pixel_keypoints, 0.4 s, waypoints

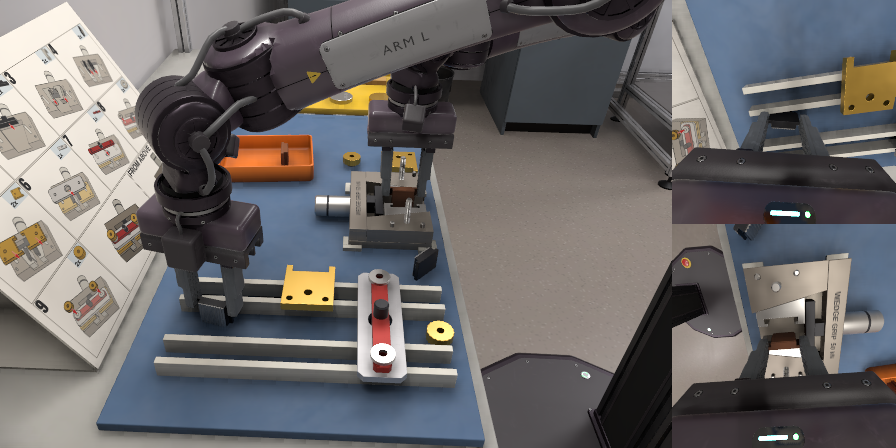R 97 -54 750, -2 81 59, -100 -3 2, 39. L -134 81 574, -1 81 59, 96 16 -21, 39. Base. Camera 450, 2 -81 -59

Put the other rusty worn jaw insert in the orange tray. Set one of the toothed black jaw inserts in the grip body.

R580258448588388453552386453 L353393429392554439349541437 B500500500
